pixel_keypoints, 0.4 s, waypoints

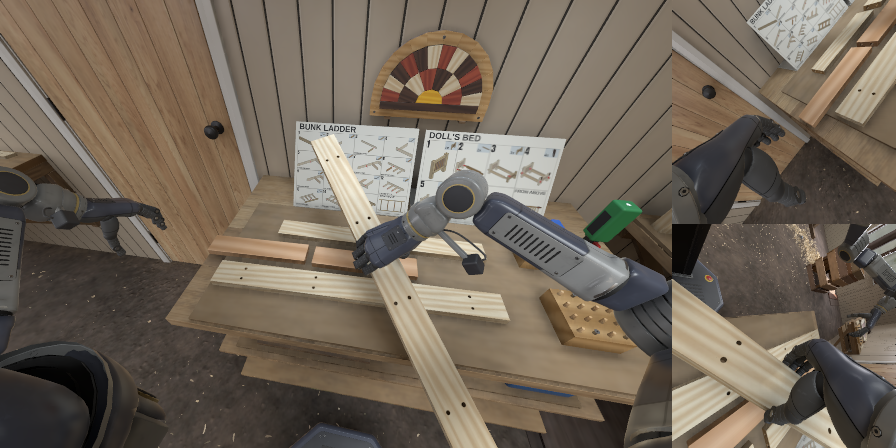R 100 88 548, 1 39 92, -92 37 -15, 63, tips 14 1 125, 20 79 125, 3 79 125, -13 79 121, -27 76 109. L -481 33 605, 0 72 70, -49 61 -62, 86, tips 15 4 124, 21 -97 125, 4 -98 126, -13 -98 122, -27 -96 106. Base. Head 10 44. Camera 1418, 0 -72 -69

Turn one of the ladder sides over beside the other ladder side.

R550559504548570504531604480t502563483i500464488m502481495r501491499l500500500 L276462499282542495327498503t500501500m500500500r500500500l500498500 B500500500
